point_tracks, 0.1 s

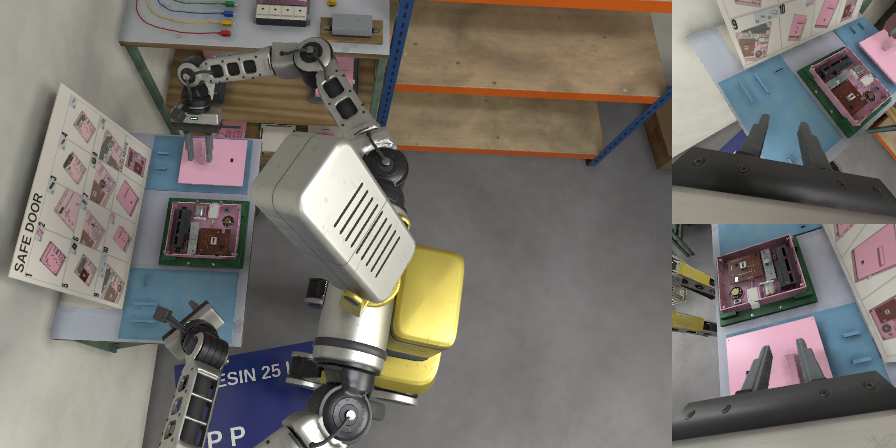R -337 -169 1271, -7 85 53, -100 -8 -1, 34. L -325 192 1096, -46 -18 87, 73 -63 26, 40. Base. Camera 1204, 3 -35 -94
0: (195.6, 108.4, 1.208)
1: (210.1, 155.9, 1.271)
2: (188.2, 154.2, 1.271)
10: (195.4, 333.4, 0.991)
11: (194.4, 303.4, 1.104)
12: (171.5, 322.4, 1.088)
base: (0.000, 0.000, 0.000)

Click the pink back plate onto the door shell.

0: (194.3, 104.4, 1.212)
1: (209.8, 151.7, 1.276)
2: (187.9, 150.6, 1.275)
10: (195.4, 333.4, 0.991)
11: (194.4, 303.4, 1.104)
12: (171.6, 322.4, 1.088)
